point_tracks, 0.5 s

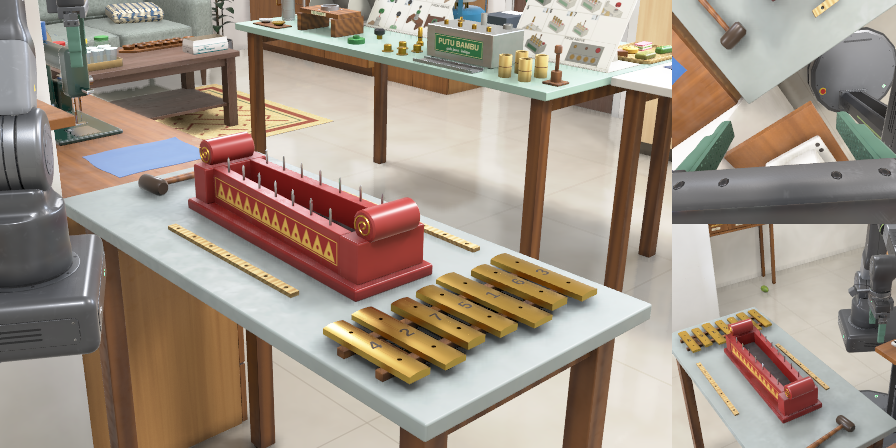R -474 -313 1685, 1 93 37, 19 37 -91, 110. Base. Camera 1441, -1 -93 -37
0: (70.3, -13.7, 1.641)
1: (79.9, 46.3, 1.745)
2: (75.3, 60.2, 1.626)
base: (0.000, 0.000, 0.000)

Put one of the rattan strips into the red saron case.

0: (69.6, -14.0, 1.641)
1: (79.3, 46.2, 1.745)
2: (74.8, 59.9, 1.627)
base: (0.013, -0.022, 0.000)
